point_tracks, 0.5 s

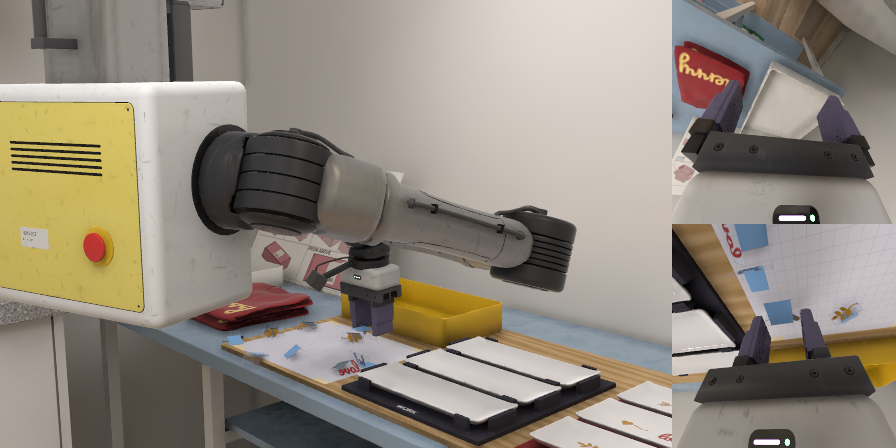R 61 167 1430, 6 98 20, -64 -12 76, 40. L -440 -38 1665, 2 99 17, -85 -8 53, 94. Base. Camera 475, -1 -99 -17
0: (367.6, 253.0, 1.405)
1: (383.5, 326.3, 1.407)
2: (359.5, 318.9, 1.452)
10: (105.4, 141.7, 1.645)
11: (88.8, 201.5, 1.695)
12: (130.3, 205.3, 1.635)
base: (0.000, 0.000, 0.000)

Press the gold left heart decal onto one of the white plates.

0: (459.4, 264.8, 1.359)
1: (449.5, 340.9, 1.323)
2: (423.2, 332.9, 1.367)
10: (105.4, 141.9, 1.644)
11: (88.7, 201.6, 1.695)
12: (130.2, 205.5, 1.635)
